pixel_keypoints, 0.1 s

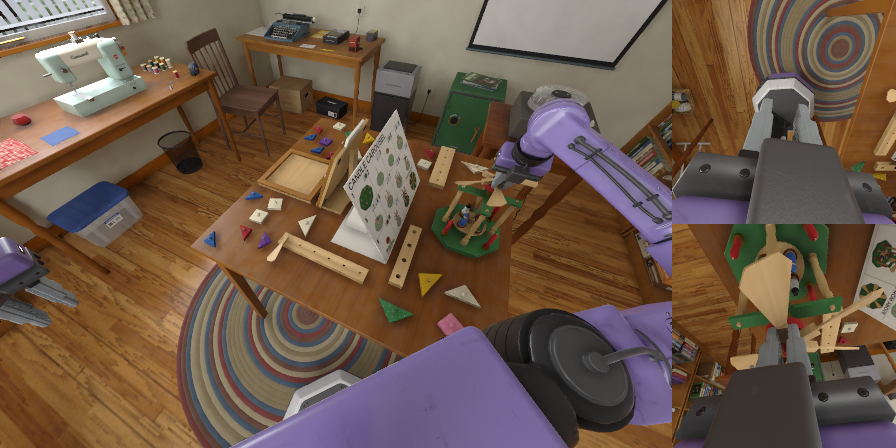R 425 -106 624, 16 33 93, -89 -35 28, 11. L -443 131 378, 0 62 78, 61 -63 49, 27. Base. Camera 1427, 0 -62 -79

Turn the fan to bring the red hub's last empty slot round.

R683395505665439502656434501 L133570500 B500500500
